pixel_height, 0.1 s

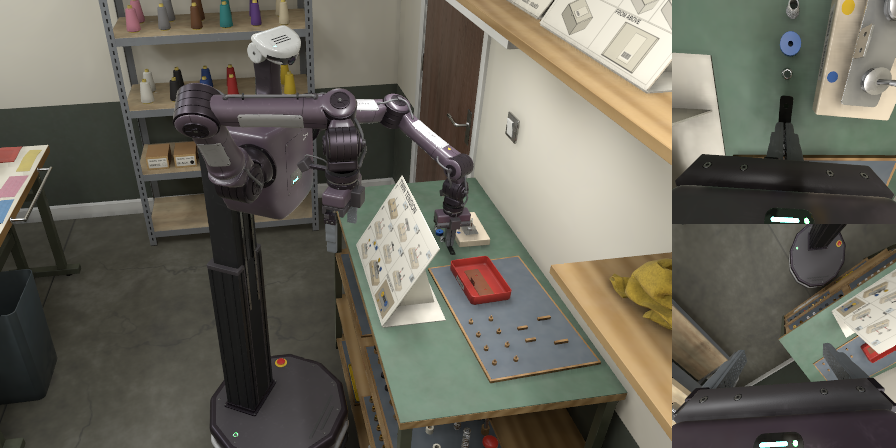R 7 741 1104, 0 100 0, 36 0 93, 110. L 371 1191 1706, 0 100 0, 99 0 12, 2. Base. Camera 1238, -1 55 84, 100 1 0

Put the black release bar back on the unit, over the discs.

R341231496500500500500 L452228093500500500498 B500500500
